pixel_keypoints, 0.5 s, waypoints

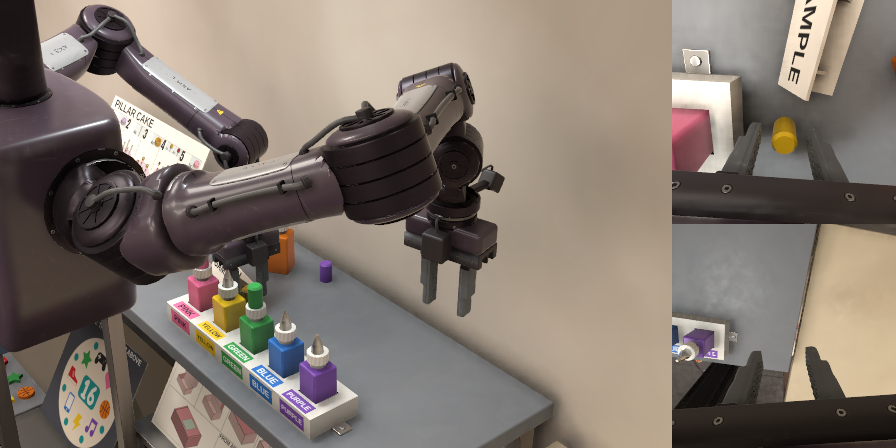R 146 100 1271, 0 89 46, 79 28 -54, 42. L -155 122 1707, 0 89 46, 80 -27 53, 44. Base. Camera 920, 0 -89 -46

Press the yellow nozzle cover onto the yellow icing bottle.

R614490500 L409514501420598496404607505 B500500500
